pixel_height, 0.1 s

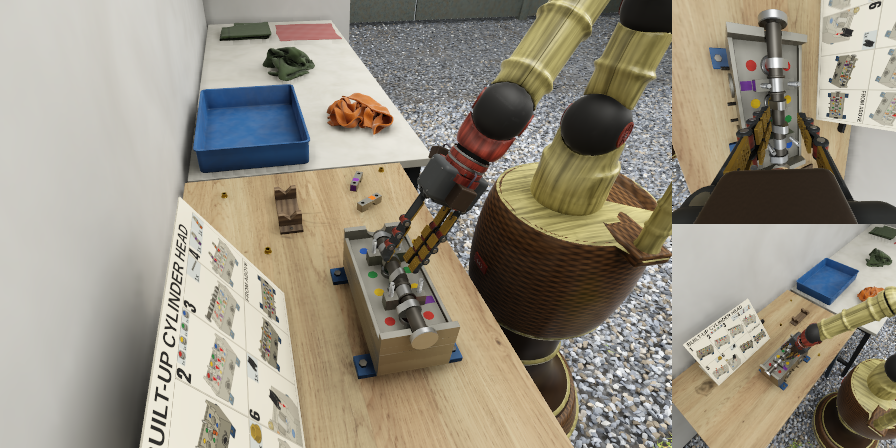R 123 502 544, -44 89 -14, -87 -46 -17, 43. Base. Camera 659, 1 63 78, 100 -1 0

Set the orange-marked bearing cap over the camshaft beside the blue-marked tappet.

R402228197499496498513 B500500500
